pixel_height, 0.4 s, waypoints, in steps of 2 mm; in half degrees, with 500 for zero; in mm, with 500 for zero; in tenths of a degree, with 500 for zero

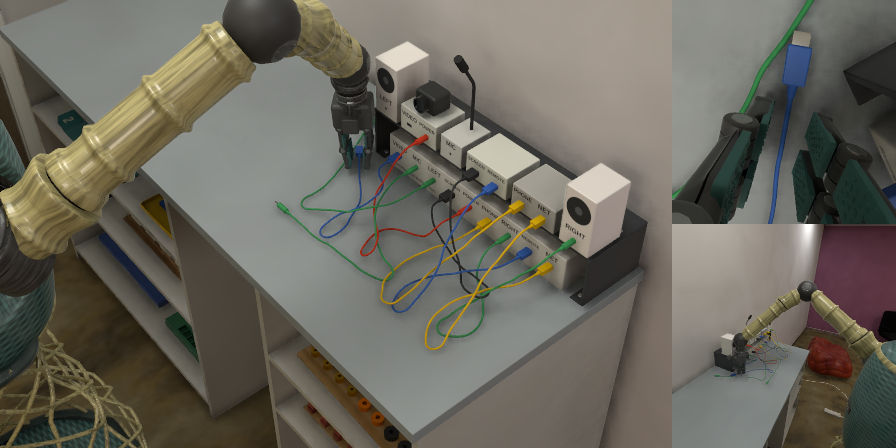R -12 1318 1611, 5 100 0, 99 -5 -14, 26. Base. Camera 2202, -3 68 73, 100 4 0

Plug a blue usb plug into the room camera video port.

R356157435500501500500 B500500500
